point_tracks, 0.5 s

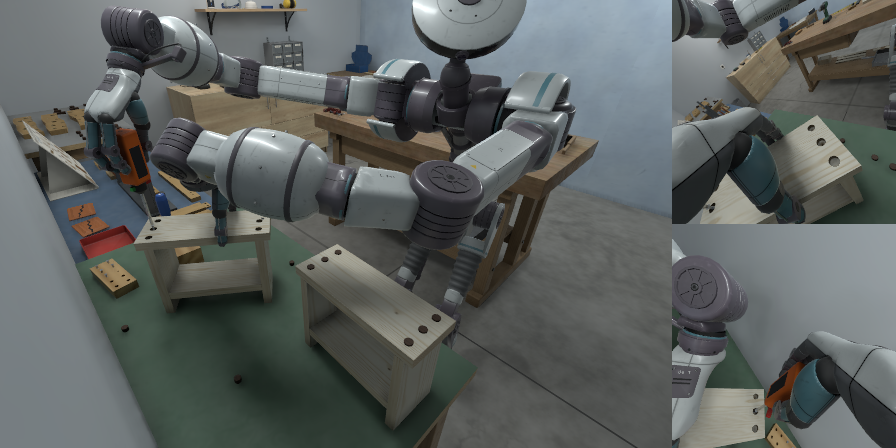R -416 -132 704, 1 84 55, -32 52 -79, 36, tips 20 31 153, 30 87 154, 7 88 154. L -259 -3 811, 0 84 54, 15 53 -83, 109, tips 21 5 153, 30 -125 154, 6 -125 155. Base. Camera 646, 0 -85 -53
0: (110.3, 97.6, 0.638)
1: (142.1, 153.5, 0.726)
2: (120.2, 163.7, 0.681)
3: (0.020, 0.031, 0.153)
4: (0.030, 0.087, 0.154)
5: (0.007, 0.088, 0.154)
10: (215.5, 175.1, 0.746)
11: (221.3, 237.5, 0.757)
12: (227.9, 208.2, 0.865)
13: (0.021, 0.005, 0.153)
14: (0.030, -0.125, 0.154)
15: (0.006, -0.125, 0.155)
base: (0.000, 0.000, 0.000)

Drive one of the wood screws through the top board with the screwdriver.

0: (110.3, 96.8, 0.638)
1: (139.3, 154.2, 0.719)
2: (123.2, 161.7, 0.687)
3: (0.022, 0.054, 0.147)
4: (0.030, 0.075, 0.151)
5: (0.007, 0.079, 0.151)
10: (215.7, 175.0, 0.746)
11: (221.1, 238.6, 0.753)
12: (228.2, 207.3, 0.869)
13: (0.022, 0.014, 0.152)
14: (0.030, -0.130, 0.153)
15: (0.006, -0.129, 0.155)
